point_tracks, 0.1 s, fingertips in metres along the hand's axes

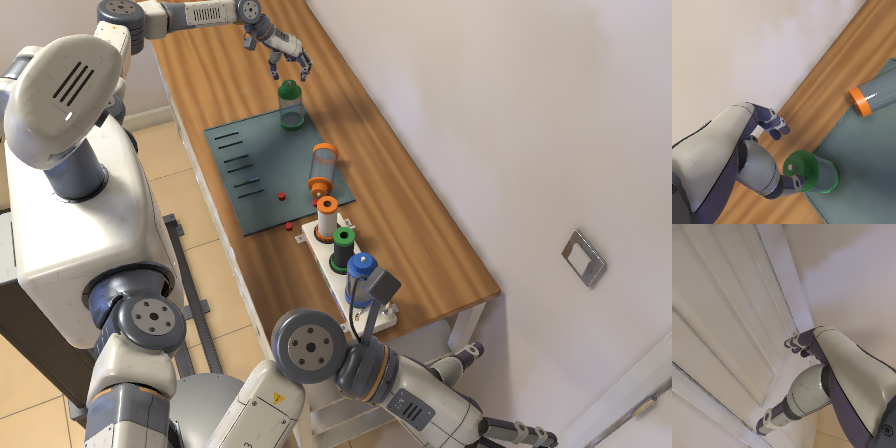R 180 180 616, 81 2 58, 43 66 -62, 96, tips 15 -12 123, 21 106 124, 4 106 125, -13 107 122, -28 104 102. L -127 -409 1611, 0 59 81, -100 3 -3, 58, tips 15 -10 124, 23 -83 126, 6 -83 125, -10 -40 66, -21 -39 59. Base. Camera 1269, 1 -59 -81
0: (423.7, 412.3, 0.546)
1: (474.3, 349.8, 0.652)
2: (541.5, 442.5, 0.580)
3 thumb: (0.015, -0.012, 0.123)
4 index: (0.021, 0.106, 0.124)
5 middle: (0.004, 0.106, 0.125)
6 ring: (-0.013, 0.107, 0.122)
7 little: (-0.028, 0.104, 0.102)
10: (286.0, 37.5, 1.514)
11: (274.6, 74.7, 1.610)
12: (302.9, 74.0, 1.612)
13 thumb: (0.015, -0.010, 0.124)
14 index: (0.023, -0.083, 0.126)
15 middle: (0.006, -0.083, 0.125)
16 ring: (-0.010, -0.040, 0.066)
17 little: (-0.021, -0.039, 0.059)
base: (0.000, 0.000, 0.000)

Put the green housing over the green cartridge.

0: (423.6, 412.3, 0.546)
1: (474.2, 349.9, 0.652)
2: (541.4, 442.5, 0.580)
10: (284.2, 34.9, 1.532)
11: (273.0, 72.7, 1.626)
12: (301.0, 70.2, 1.632)
16 ring: (-0.010, -0.041, 0.065)
17 little: (-0.022, -0.040, 0.059)
